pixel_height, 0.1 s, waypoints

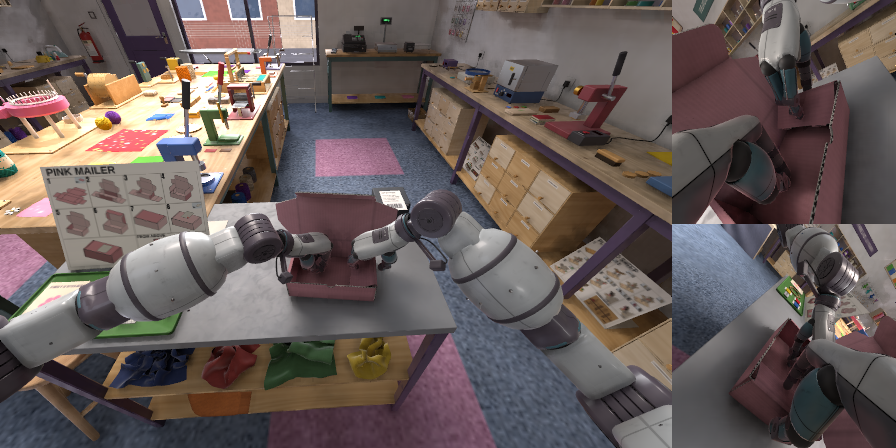R 91 540 434, 2 97 26, -100 1 6, 29, tips 21 24 153, 21 93 155, 8 54 93. L -50 582 460, 6 99 13, -78 13 -61, 0, tips 19 -54 151, 25 -65 155, 9 -56 79. Base. Head 0 42. Camera 605, 0 67 75, 100 0 0

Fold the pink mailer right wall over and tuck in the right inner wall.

R368265058498500490499t500499500i500496500m500500500 L318271000500500500500t507472487i506533484m500500500 B500500500 E495499
